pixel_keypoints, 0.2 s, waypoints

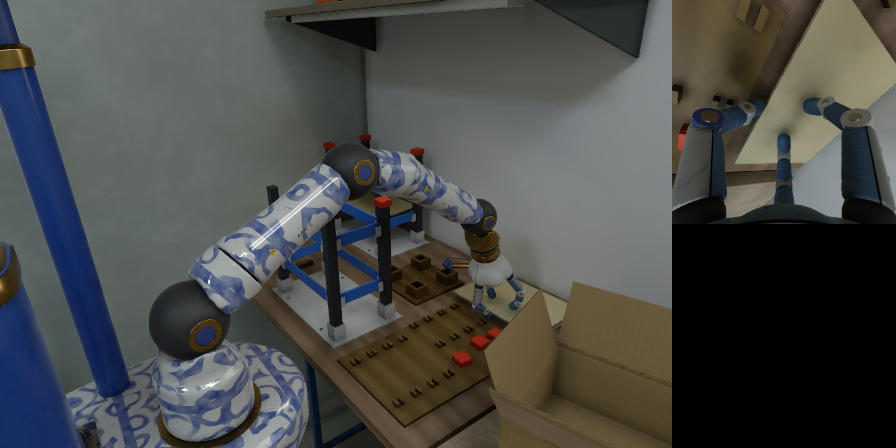R 371 182 1092, 34 78 52, 77 -55 32, 51, tips 0 -33 146, 29 17 146, -29 17 146. Base. Camera 649, -7 -92 -40

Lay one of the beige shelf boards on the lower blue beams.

R656556508655625509673601507t500501500i499500500m500499500 B500500500
